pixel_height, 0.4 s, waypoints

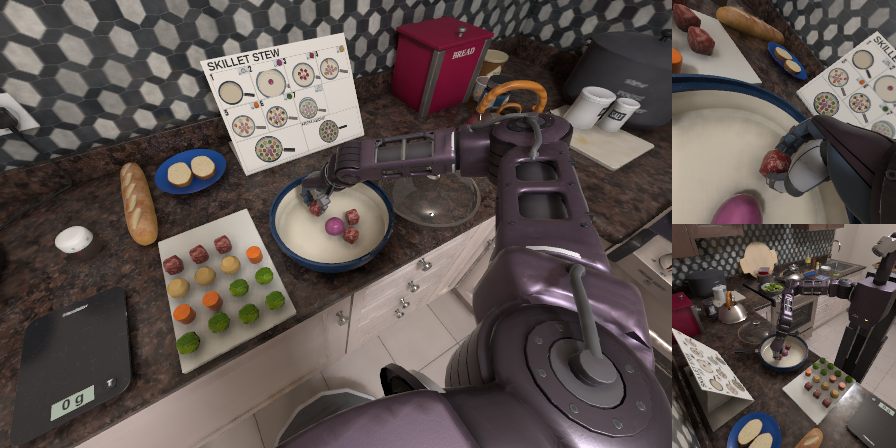R -50 497 449, 0 100 0, -76 0 65, 25, tips 13 19 104, 20 57 105, 5 57 105, -9 35 47, -18 34 43. Base. Camera 542, 0 79 62, 100 0 0

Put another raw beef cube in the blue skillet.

R316208030500500500485t501508498i500497499m500496498r500500500l500500500
